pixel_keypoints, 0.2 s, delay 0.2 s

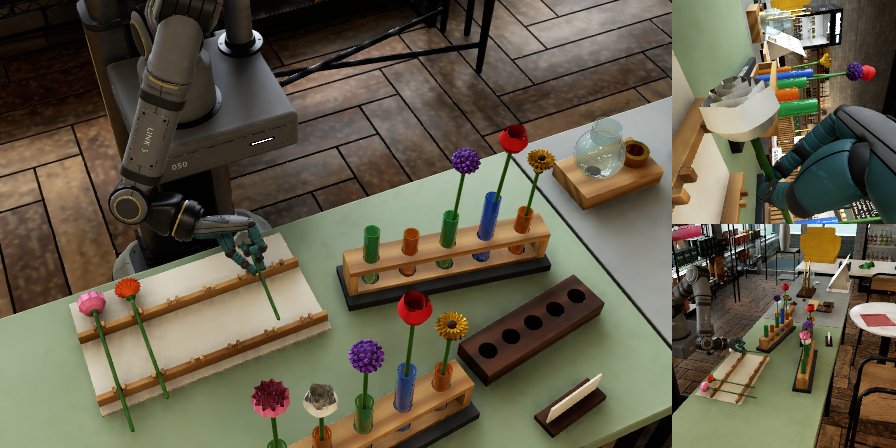R -123 66 1300, 49 84 23, 87 -48 -10, 0, tips 13 31 104, 14 44 106, 6 37 57. Base. Camera 1102, 0 -66 -75

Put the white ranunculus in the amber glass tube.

R400455488437555486447548481t501507498i501494498m500500501
